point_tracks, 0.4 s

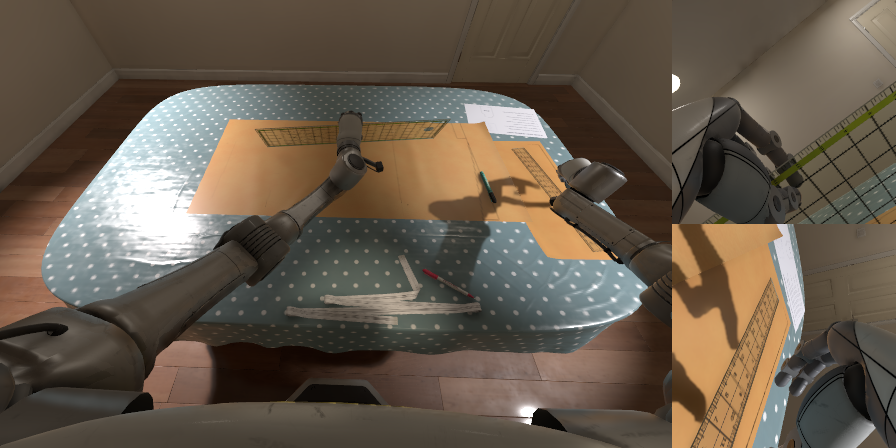R 728 -113 834, 64 37 68, -2 -87 49, 59, tips 12 14 134, 26 88 136, 6 89 135, -11 43 71. L 55 -307 861, 2 -32 95, -2 95 32, 0, tips 18 -43 132, 26 -57 134, 2 -56 135, -11 -47 60. Camera 663, 0 -59 -81
0: (569.2, 166.4, 0.753)
1: (577.1, 196.7, 0.814)
2: (565.6, 176.2, 0.853)
3: (0.012, 0.014, 0.134)
4: (0.026, 0.088, 0.136)
5: (0.006, 0.089, 0.135)
6: (-0.011, 0.043, 0.071)
10: (354.1, 125.9, 0.748)
11: (352.1, 129.8, 0.865)
12: (352.3, 123.1, 0.858)
13: (0.018, -0.043, 0.132)
14: (0.026, -0.057, 0.134)
15: (0.002, -0.056, 0.135)
16: (-0.011, -0.047, 0.060)

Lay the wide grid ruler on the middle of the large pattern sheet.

0: (568.7, 166.6, 0.753)
1: (576.5, 196.9, 0.815)
2: (565.2, 176.4, 0.853)
3: (0.013, 0.013, 0.134)
10: (359.4, 123.8, 0.767)
11: (356.9, 128.2, 0.884)
12: (357.2, 121.7, 0.877)
13: (0.009, -0.068, 0.120)
14: (0.023, -0.045, 0.129)
15: (0.006, -0.043, 0.126)
